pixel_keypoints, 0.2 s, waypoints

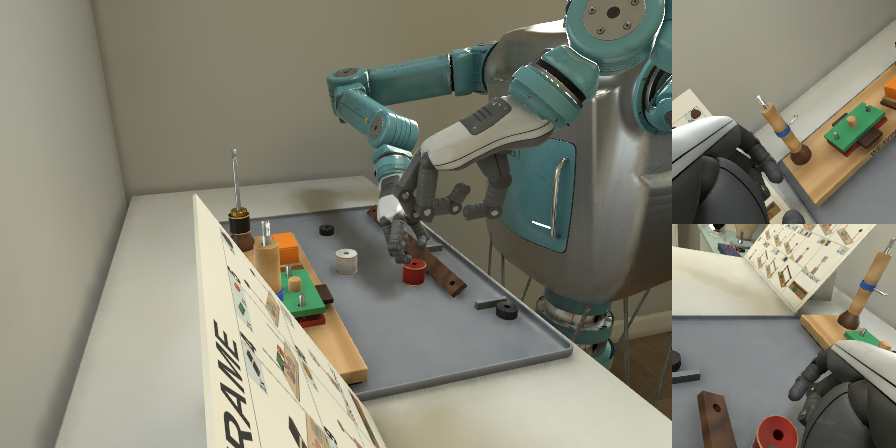R 128 54 773, 36 92 15, -49 32 -81, 29, tips 16 16 107, 16 78 108, 6 44 74. L 115 0 503, -2 84 54, 99 -5 12, 17, tips 17 -24 106, 17 -70 107, 6 -44 74. Base. Camera 384, -1 -93 -37

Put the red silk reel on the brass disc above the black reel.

R552468512582562509573579515t500500500i499499500m500500501 L629332500629497501591500500i500499501m500500500 B500500500
